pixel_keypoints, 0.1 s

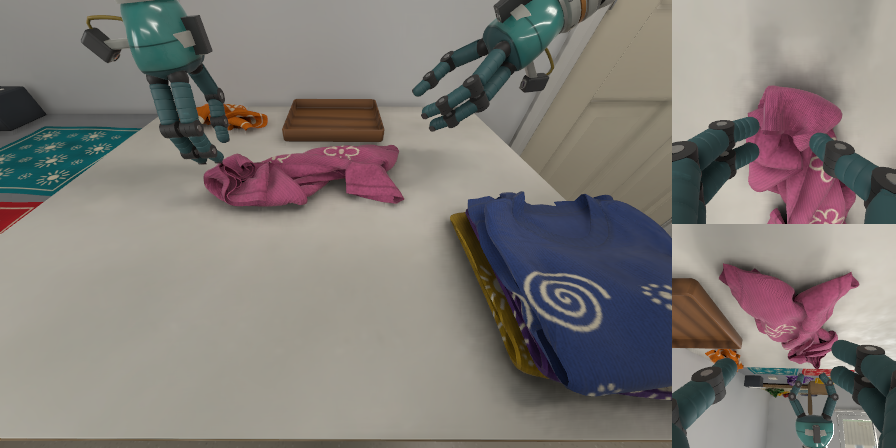R 136 -180 350, -74 42 52, -2 76 -65, 75, tips 0 -47 145, 12 46 146, -12 46 146. L -171 -115 337, 7 69 72, 1 -72 69, 40, tips 0 29 146, 12 -28 147, -12 -28 147. Base. Head 0 45. Camera 1047, 0 -71 -71

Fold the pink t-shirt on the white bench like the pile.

R685211500585294504600338495t500500500i500500500m500500500 L319174422379341451361373434t500501500i500499500m500499500 B500500500
